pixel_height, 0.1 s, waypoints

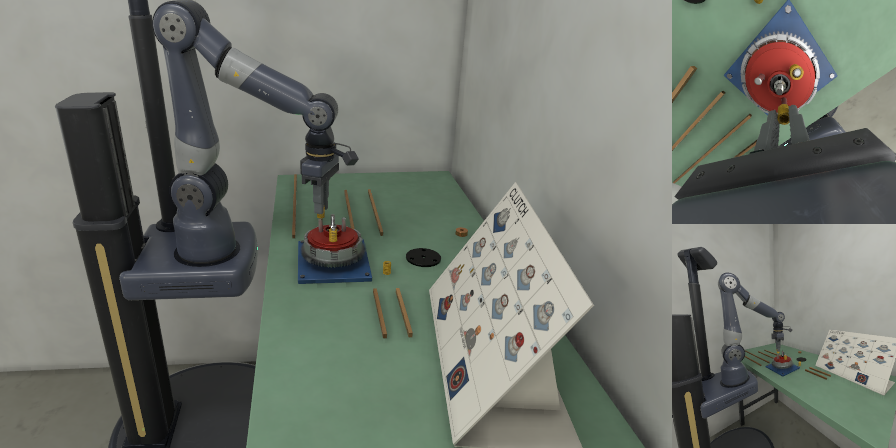R -37 509 1133, -1 100 0, -36 -1 -93, 17. Base. Camera 653, 0 44 90, 100 0 0

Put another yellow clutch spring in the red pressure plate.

R319207140500500500483 B500501500
